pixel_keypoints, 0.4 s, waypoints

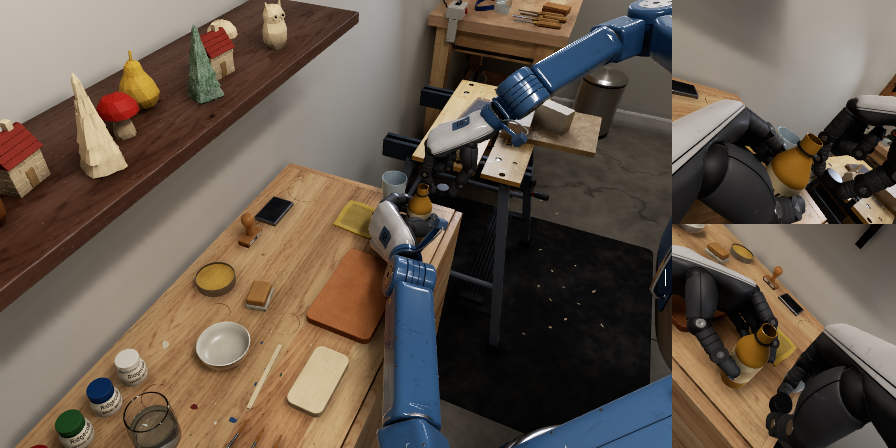R 252 -84 1223, -1 75 66, -99 -12 12, 11, tips 21 45 176, 22 90 177, 10 64 89, -15 61 79, -31 60 72. L 193 -28 1191, 59 -21 78, 74 52 -43, 42, tips 22 -35 176, 30 -98 178, 6 -100 177, -17 -98 172, -40 -98 155. Camera 835, 0 -75 -66

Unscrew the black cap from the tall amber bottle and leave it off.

R610400519607464518599460519t501510497i501490497r500500500l501500500 L556497501591489503574474498t502452482i499529491m500517493r501507499l500499500
